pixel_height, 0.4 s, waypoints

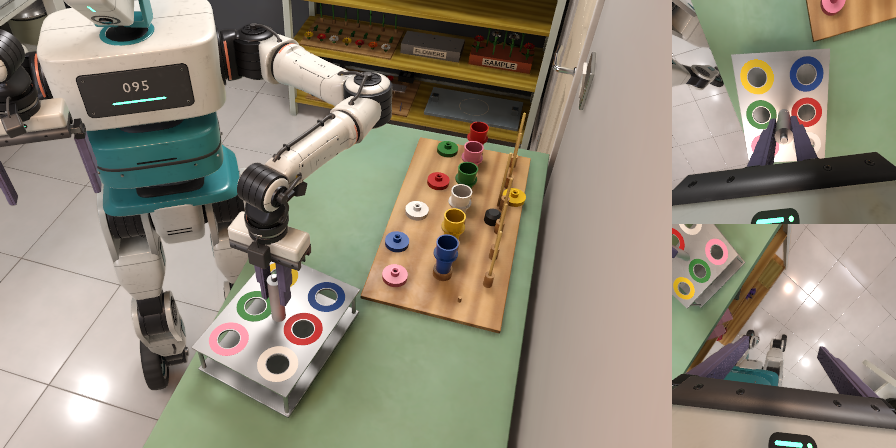R -489 738 805, 0 100 0, -98 0 -21, 128. L -115 905 708, 0 100 0, 91 0 -41, 26. Base. Camera 1055, -1 72 70, 100 1 0

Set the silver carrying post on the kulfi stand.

R053189317500500500500 L275293150500500500510 B500500500
